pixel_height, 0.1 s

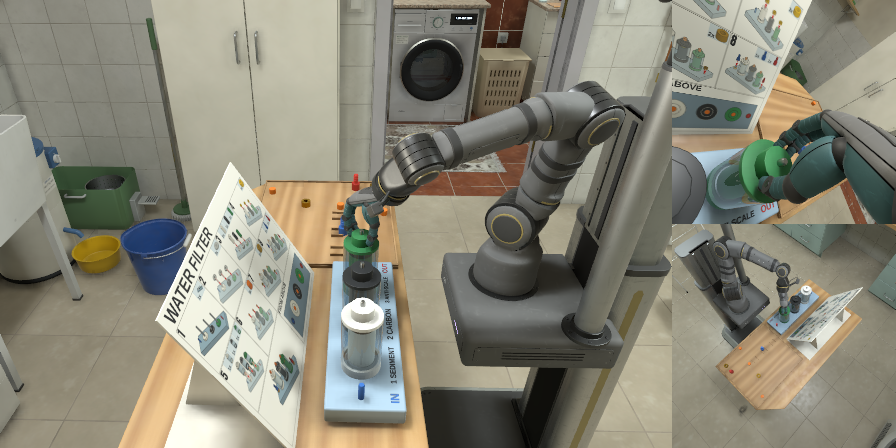R 47 522 764, 0 100 0, -63 1 78, 31, tips 14 18 104, 21 62 105, 5 62 105. Base. Camera 684, 0 55 84, 100 0 0

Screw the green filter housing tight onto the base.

R362233164500565501485t501512497i499492499m500492498 B500500500
